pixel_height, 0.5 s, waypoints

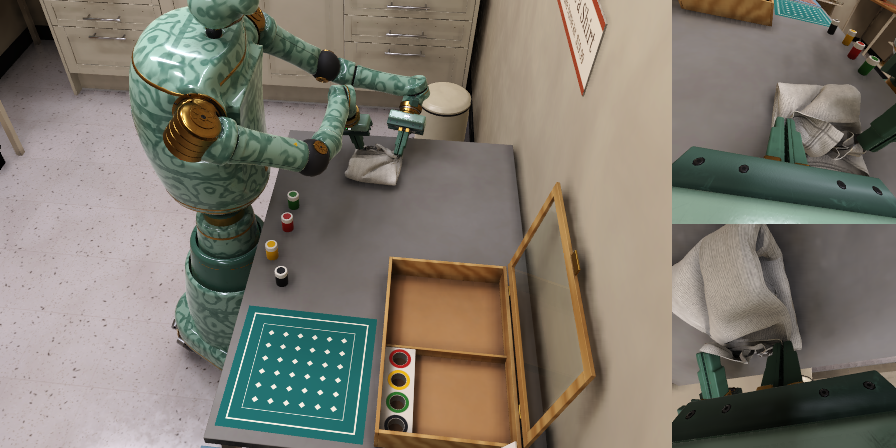R 58 1211 1502, 26 94 21, -93 19 31, 2. L 177 1214 1470, -28 53 -80, -95 0 33, 2. Base. Camera 1261, -1 72 69, 100 1 0

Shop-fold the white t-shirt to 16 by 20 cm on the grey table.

R358144050500500500515 L398151047500500500513
